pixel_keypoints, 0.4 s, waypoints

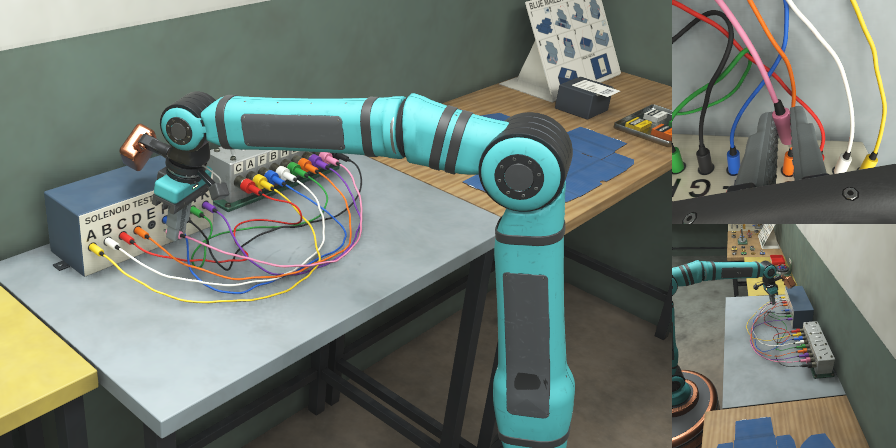R -287 12 1519, -22 81 54, -43 41 -80, 12. Camera 865, 6 -87 -49

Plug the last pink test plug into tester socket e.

R333425535333501533324506541
